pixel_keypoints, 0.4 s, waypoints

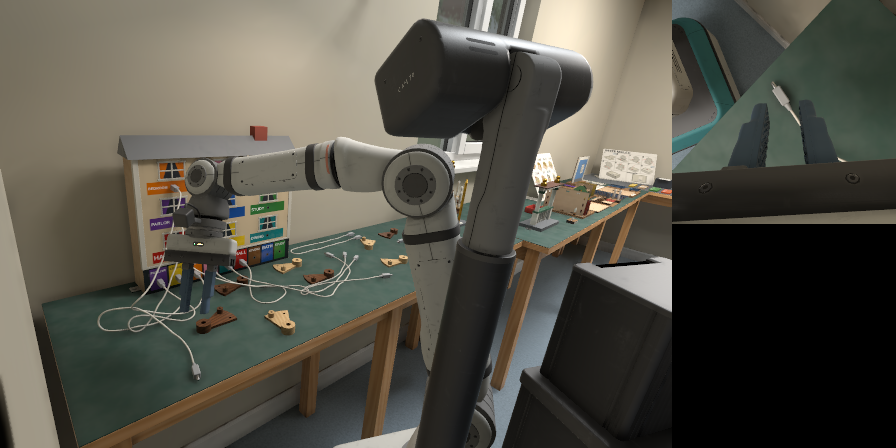R -246 143 634, -8 99 -13, -100 -9 -3, 24. Base. Camera 1246, 9 -94 -32

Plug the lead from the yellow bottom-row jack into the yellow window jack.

R351566489371665514345673484 B500500500
